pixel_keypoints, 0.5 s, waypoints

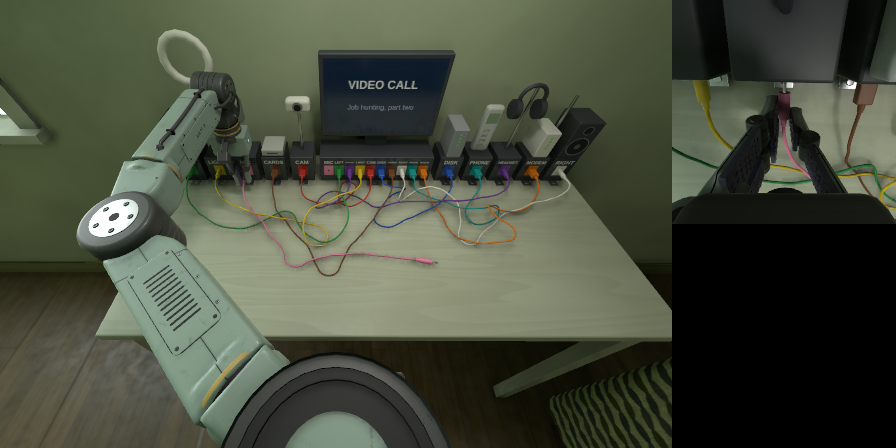R -255 -130 791, -1 60 80, 100 -1 1, 10. Base. Head 0 50. Camera 572, 0 -65 -76

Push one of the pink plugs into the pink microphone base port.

R396370511405423511413423511 B500500500
